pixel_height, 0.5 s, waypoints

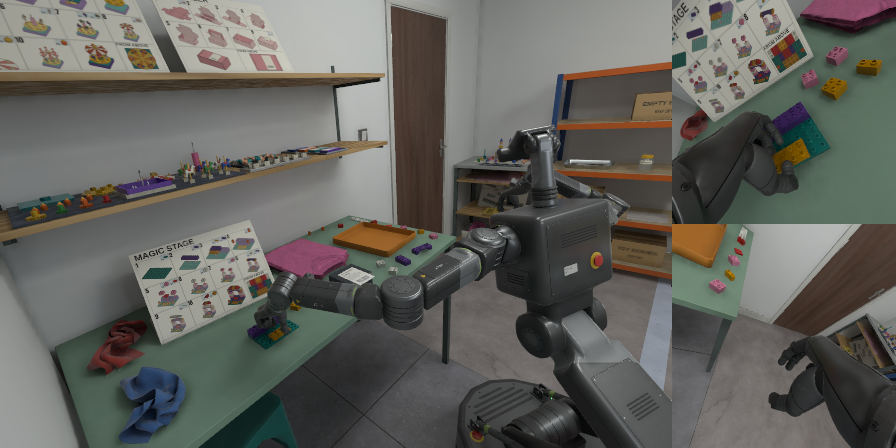R 723 514 1369, 0 100 0, -37 0 93, 44, tips 15 17 125, 24 76 125, 6 76 125, -10 40 66, -21 39 60. L -237 624 820, 3 100 4, 74 1 -67, 16, tips 18 -25 107, 17 -68 108, 6 -43 74, -10 -40 66, -21 -39 60. Base. Camera 648, -3 34 94, 100 9 0

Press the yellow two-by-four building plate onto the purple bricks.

R507212134500500500499t500500500i500500500m500500500r500500500l500500500 L278330018495501503493t500495499i500506499m500500501r500500501l500499500 B500500500
